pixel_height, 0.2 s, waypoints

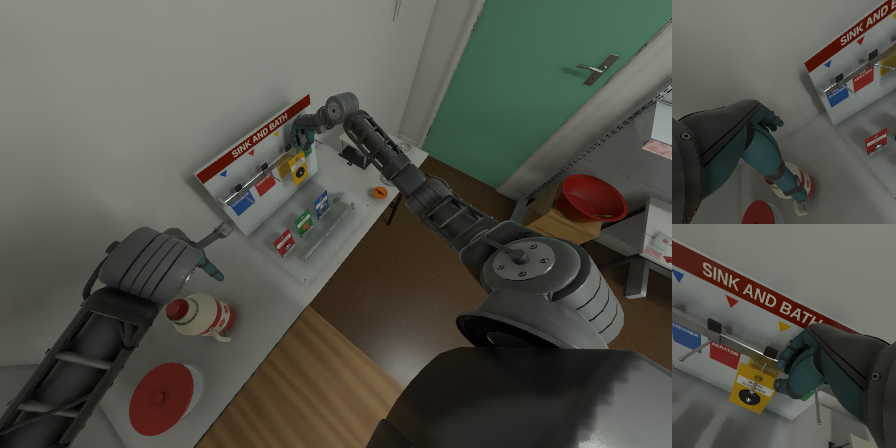R -121 559 611, -25 97 -7, -77 -16 61, 16, tips 15 31 124, 23 62 125, 6 62 125, -10 42 61. L -285 450 159, 0 100 0, 79 0 -61, 96, tips 15 12 123, 21 -106 124, 4 -106 125, -13 -107 122. Camera 872, 0 88 48, 100 0 0

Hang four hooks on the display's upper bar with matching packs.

R305146324500500499500t501500500i500500500m500500500r500499504 L200258422
